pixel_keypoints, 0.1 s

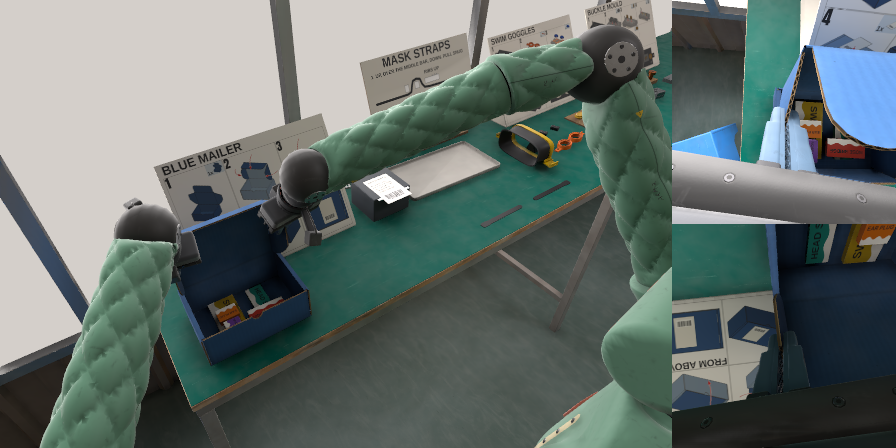R -114 6 925, -31 41 86, -75 45 -49, 2. L -301 86 836, -17 34 92, 92 -27 27, 2. Base. Camera 782, -4 -76 -64

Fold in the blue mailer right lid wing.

R455483486446509491439514496 L340554504347573502339578502 B500500500
